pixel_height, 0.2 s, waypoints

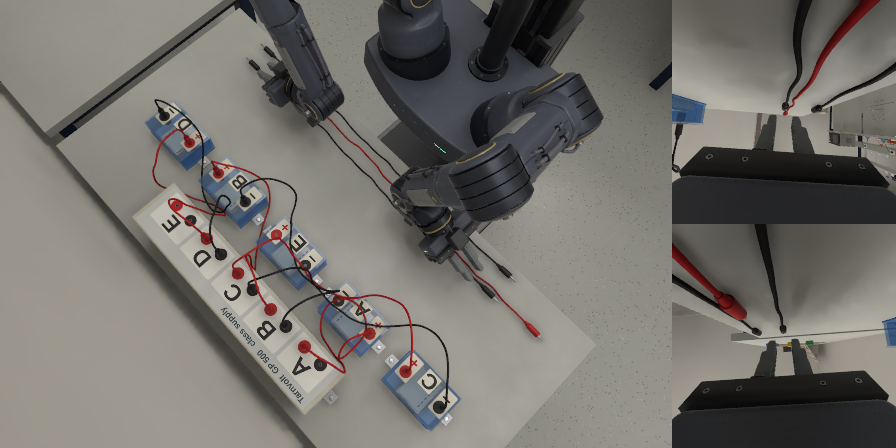R -159 1087 705, -60 50 62, -72 0 -69, 21. L 285 1089 231, 60 50 -62, 72 0 69, 21. Base. Camera 1131, 0 96 29, 100 0 0

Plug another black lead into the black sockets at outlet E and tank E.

R265069043 L473271041 B500500500
